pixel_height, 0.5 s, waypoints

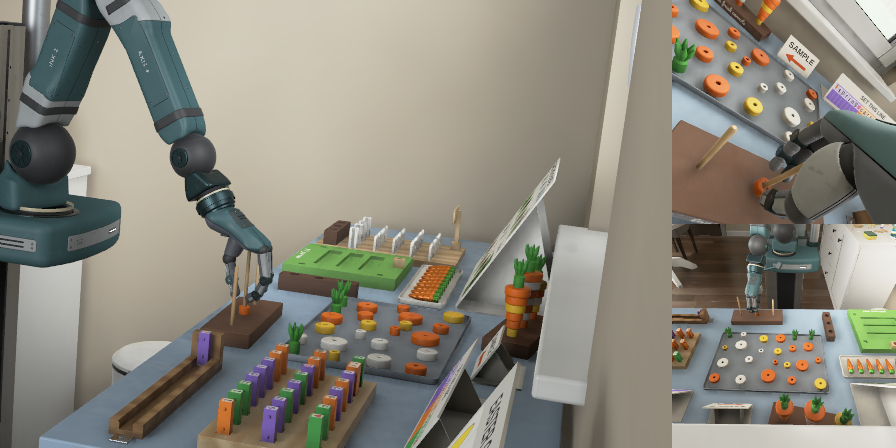R -105 453 1779, 0 100 0, 87 0 -49, 19, tips 15 29 124, 24 64 125, 6 62 125. Base. Camera 515, 2 18 98, 100 -10 0

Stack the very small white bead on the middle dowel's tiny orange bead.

R251225172500500500513t500494500i500506500m500508500 B500500500
